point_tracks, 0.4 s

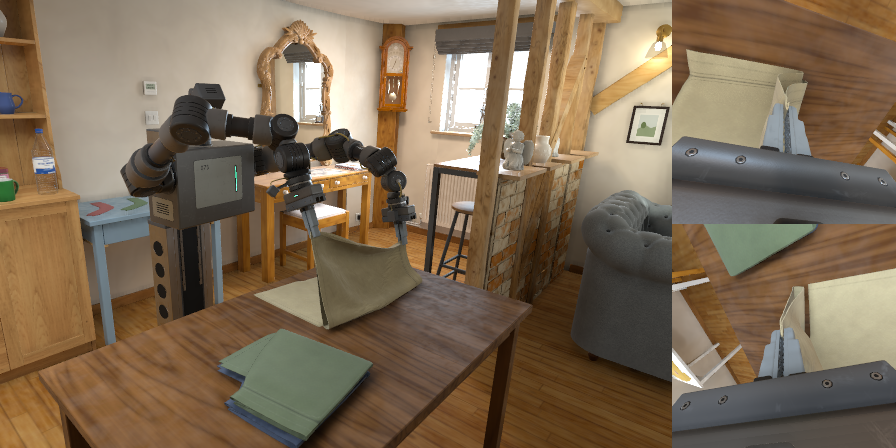R -58 24 1175, 28 96 0, -69 20 69, 3. L 230 60 1524, 17 98 11, 73 -5 -69, 4. Base. Camera 612, 3 -96 -28
0: (300.6, 188.5, 1.176)
1: (316.1, 231.1, 1.167)
2: (310.4, 232.7, 1.183)
10: (396.4, 206.0, 1.511)
11: (404.7, 240.2, 1.516)
12: (398.8, 240.4, 1.533)
base: (0.000, 0.000, 0.000)

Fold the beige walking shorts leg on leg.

0: (290.9, 189.3, 1.203)
1: (307.1, 230.4, 1.190)
2: (301.2, 232.5, 1.208)
10: (391.3, 206.9, 1.528)
11: (400.7, 240.5, 1.529)
12: (396.0, 241.0, 1.542)
